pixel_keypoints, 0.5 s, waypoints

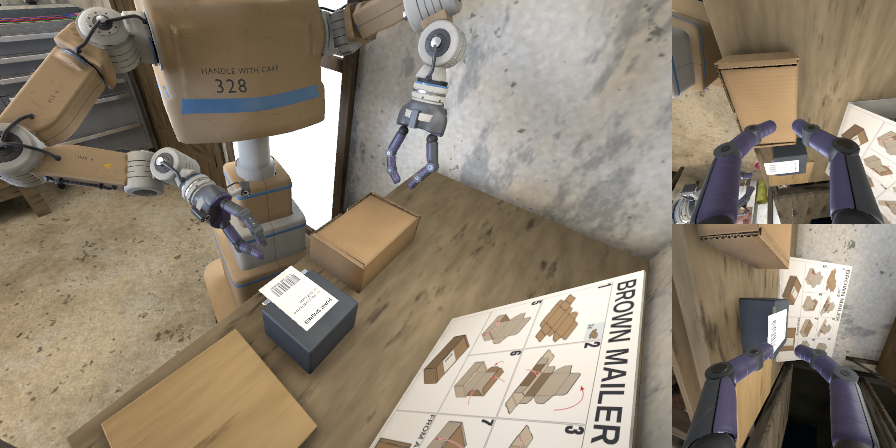R -137 39 557, 74 63 -24, 27 -61 -74, 24, tips 0 -21 146, 0 20 147. L 138 -90 629, -17 87 46, 76 41 -51, 18, tips 0 18 146, 0 -17 147. Base. Camera 1357, 7 -75 -65

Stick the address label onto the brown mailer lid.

R380484526422552521424536529t500500500i500500500 L585341501577437498558427503t500500500i500500500
